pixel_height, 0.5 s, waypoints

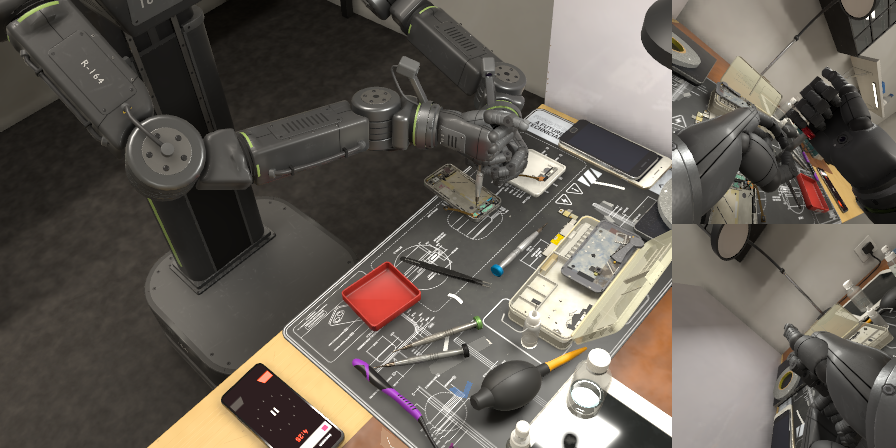R 186 600 689, 94 1 34, 34 2 -94, 0, tips 45 84 65, 19 39 47, 4 37 44, -10 35 39, -24 37 53. L 124 677 665, -72 0 -69, -69 0 72, 0, tips 15 -29 90, 18 -45 92, 5 -38 53, -8 -36 48, -18 -35 43. Base. Camera 763, -8 75 66, 99 11 0

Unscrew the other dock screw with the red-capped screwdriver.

R526113167500500500500t500500500i500502499m500502499r500501499l500501499 L477171089t501495498i500505497m500500500r500501501l501501500 B500500500
